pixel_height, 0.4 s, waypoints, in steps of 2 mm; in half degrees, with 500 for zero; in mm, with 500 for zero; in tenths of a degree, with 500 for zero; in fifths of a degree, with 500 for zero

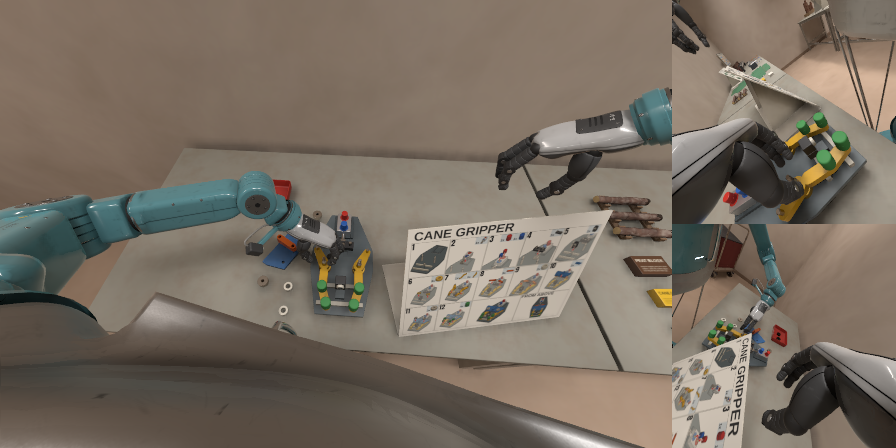R 317 313 276, 0 100 1, -89 0 45, 44, tips 15 17 124, 24 76 125, 7 76 125. L -38 536 246, -1 99 -11, -100 -1 0, 32, tips 15 -23 125, 23 -71 126, 6 -70 125. Base. Head 16 57. Camera 1425, 0 84 54, 100 0 0

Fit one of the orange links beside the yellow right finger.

R524185556500500500499t500500500i500500500m500501500 L298242441506444501501t500501500i500501499m501500500
